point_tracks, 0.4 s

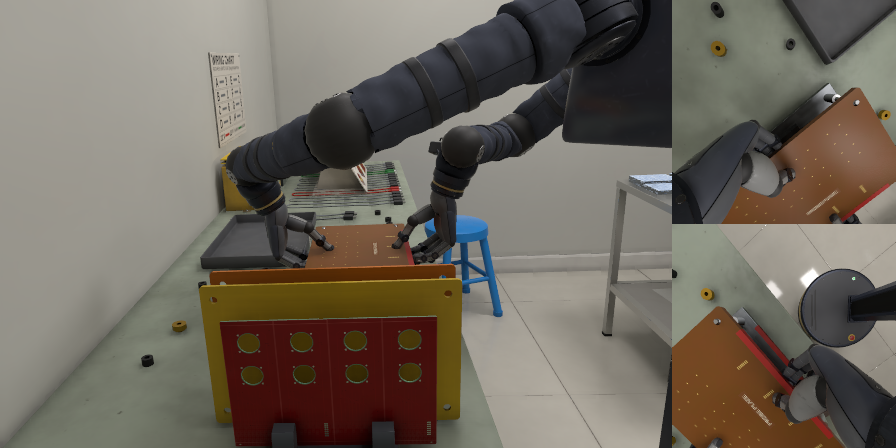R 127 49 1026, -79 60 13, 59 69 41, 7, tips 15 32 123, 20 55 125, 5 53 125, -12 52 122, -27 51 108. L -23 55 1034, 90 40 15, 43 -81 -41, 5, tips 15 -34 124, 21 -56 125, 2 -52 125, -13 -52 122, -28 -56 109. Base. Camera 448, -5 -96 -29
0: (453.9, 210.4, 1.011)
1: (398.2, 244.1, 1.021)
2: (405.9, 253.6, 1.032)
3: (0.015, 0.032, 0.123)
4: (0.020, 0.055, 0.125)
5: (0.005, 0.053, 0.125)
6: (-0.012, 0.052, 0.122)
7: (-0.027, 0.051, 0.108)
10: (264.5, 226.7, 1.016)
11: (325.5, 246.5, 1.029)
12: (320.0, 257.0, 1.039)
13: (0.015, -0.034, 0.124)
14: (0.021, -0.056, 0.125)
15: (0.002, -0.052, 0.125)
16: (-0.013, -0.052, 0.122)
17: (-0.028, -0.056, 0.109)
base: (0.000, 0.000, 0.000)

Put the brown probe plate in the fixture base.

0: (453.1, 211.7, 1.012)
1: (399.2, 247.7, 1.023)
2: (405.1, 254.6, 1.032)
3: (0.016, 0.070, 0.105)
4: (0.019, 0.030, 0.112)
5: (0.005, 0.042, 0.118)
6: (-0.011, 0.042, 0.116)
10: (266.4, 228.9, 1.018)
11: (325.8, 252.0, 1.033)
12: (321.1, 260.1, 1.041)
13: (0.021, -0.078, 0.099)
14: (0.019, -0.032, 0.113)
15: (0.004, -0.042, 0.119)
16: (-0.012, -0.046, 0.119)
17: (-0.028, -0.054, 0.109)
base: (0.000, 0.000, 0.001)
